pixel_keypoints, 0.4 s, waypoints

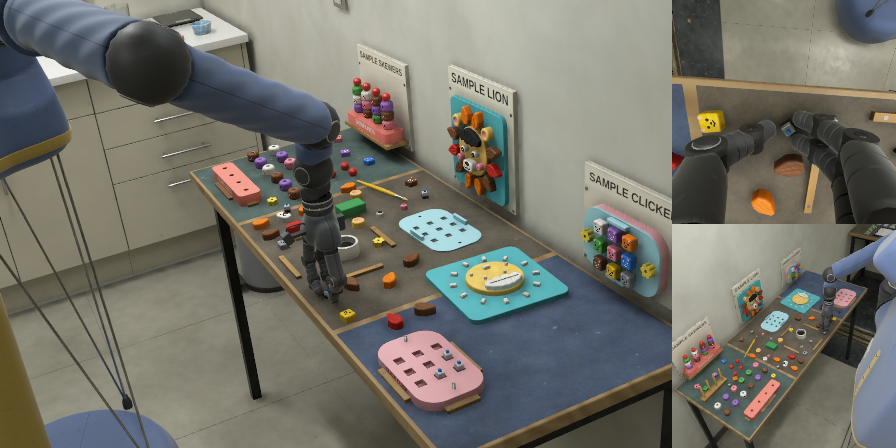R -15 130 1771, 11 89 45, -43 -37 83, 18, tips 0 -21 176, 15 20 179, -15 20 178. Base. Camera 1735, -11 -89 -45

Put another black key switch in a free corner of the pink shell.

R485516500494597504490590497t500508500i500492499m500492499 B500500500
